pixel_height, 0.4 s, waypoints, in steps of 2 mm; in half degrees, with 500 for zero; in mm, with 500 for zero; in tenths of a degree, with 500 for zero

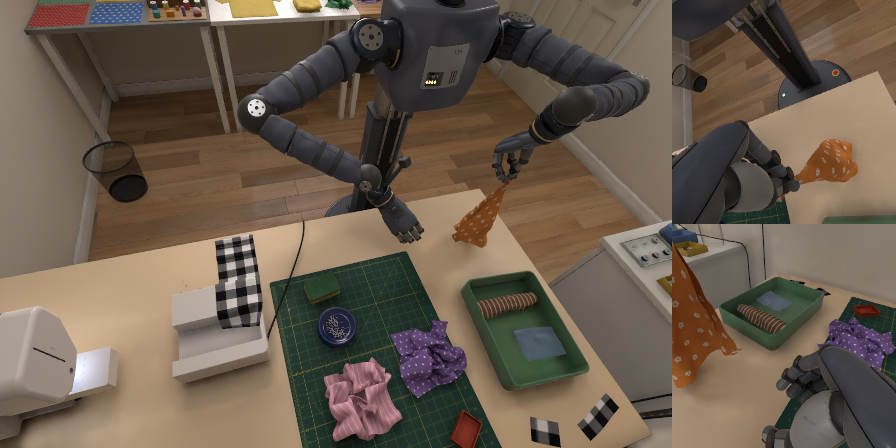R 281 767 565, 46 83 31, 51 3 -86, 40, tips 15 20 124, 21 75 126, 4 74 126, -12 75 122, -28 77 109. L 491 573 591, 20 93 -32, 52 -37 -77, 0, tips 11 -49 123, 21 -43 123, 3 -57 128, -13 -47 121, -28 -49 110. Base. Camera 1677, 6 81 58, 100 -8 0

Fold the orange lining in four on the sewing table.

R397224452489485510501t500500500l500500500 L506180552502485501500t507476488i498510494m501515493r500499500l500500500 B500500500
